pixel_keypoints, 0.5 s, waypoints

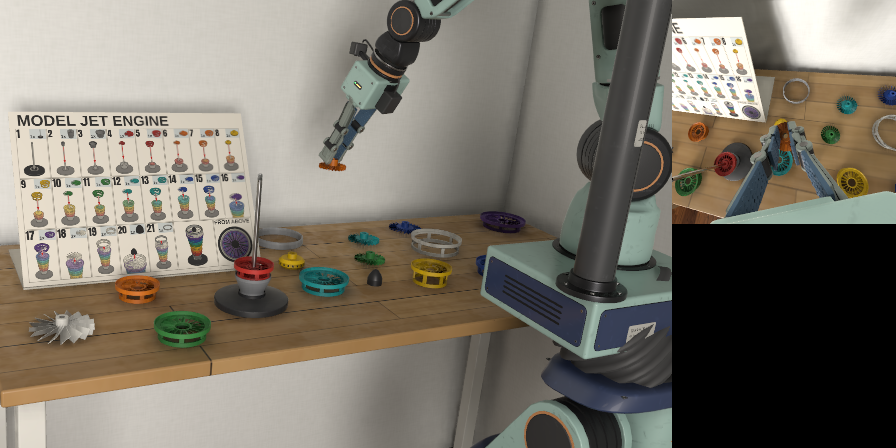R -3 -132 1449, -46 69 55, 64 -17 75, 16. Base. Camera 1300, 10 -95 -30

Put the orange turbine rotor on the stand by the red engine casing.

R466268364432359379442358371 B500500500
